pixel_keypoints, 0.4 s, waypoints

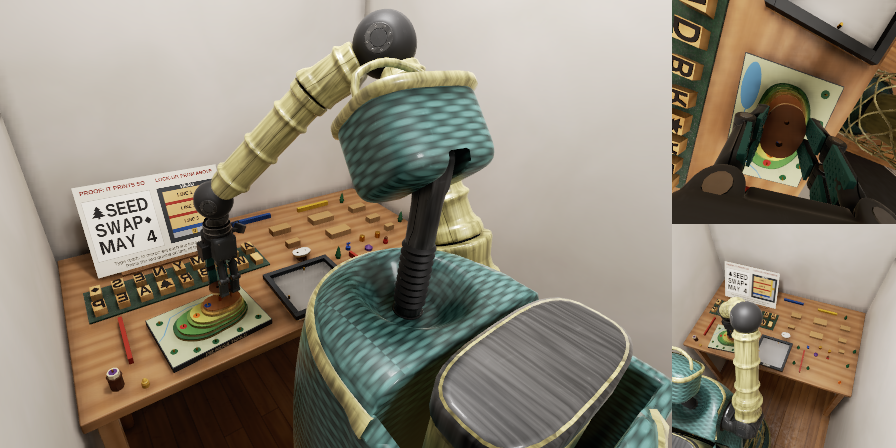R -285 147 981, -4 87 49, 67 39 -64, 49. Base. Camera 740, 5 -87 -49

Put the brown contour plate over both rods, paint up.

R383527502382579498393595506
